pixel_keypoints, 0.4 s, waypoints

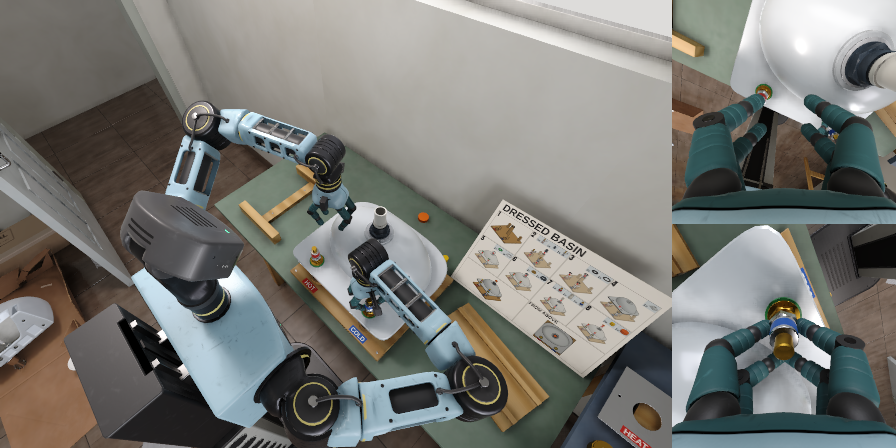R 85 203 906, 7 58 81, -97 23 -8, 20, tips 18 -18 130, 19 18 131, -19 6 126, -19 -4 126. L -7 -14 885, 7 59 81, 94 23 -25, 40, tips 19 28 131, 19 -28 131, -19 -28 131, -19 28 131. Base. Camera 1013, -7 -58 -81

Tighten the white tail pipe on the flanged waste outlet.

R531581500534609499526612501t501528486i497459473m500475483r500524483 L510421455523462479501480441i500500500m500500500r500499500 B500500500
